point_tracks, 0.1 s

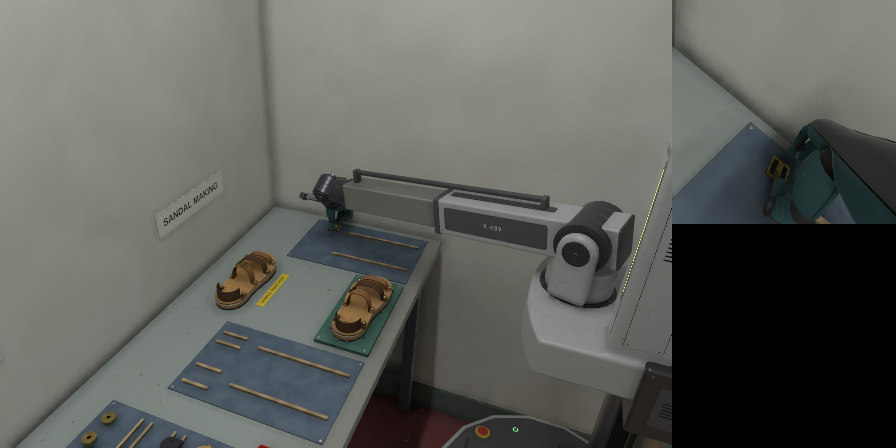R 0 7 1842, 0 86 51, 39 -47 79, 15, tips 17 24 104, 17 71 105, 7 36 87, -9 32 79, -18 32 70. Base. Camera 1758, 0 -86 -51
0: (334.9, 193.9, 1.781)
1: (333.0, 227.6, 1.828)
2: (336.9, 222.7, 1.856)
3: (0.017, 0.024, 0.104)
4: (0.017, 0.071, 0.105)
5: (0.007, 0.036, 0.087)
6: (-0.009, 0.032, 0.079)
7: (-0.018, 0.032, 0.070)
base: (0.000, 0.000, 0.000)

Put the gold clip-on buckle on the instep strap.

0: (334.8, 196.5, 1.785)
1: (333.0, 229.8, 1.834)
2: (336.6, 225.3, 1.859)
3: (0.018, 0.027, 0.104)
4: (0.018, 0.068, 0.105)
5: (0.007, 0.037, 0.087)
6: (-0.009, 0.032, 0.078)
7: (-0.018, 0.033, 0.070)
